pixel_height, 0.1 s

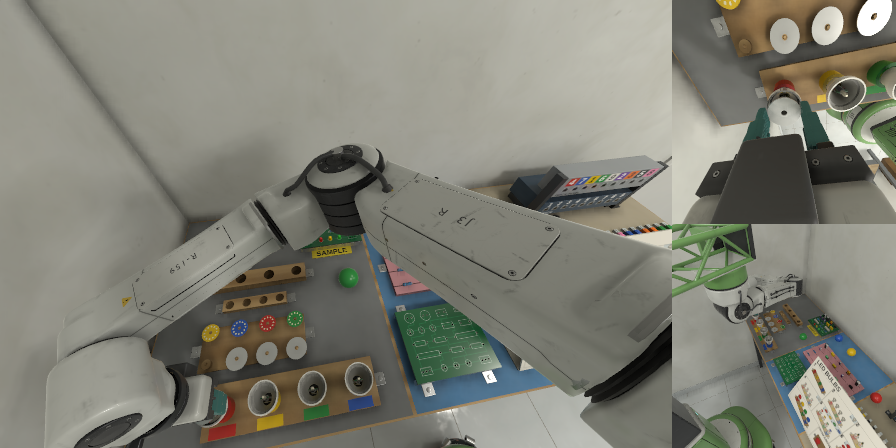R -223 509 21, 0 100 0, 99 0 16, 46. Base. Camera 617, 0 77 64, 100 0 0

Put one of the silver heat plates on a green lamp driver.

R205407098500499500498
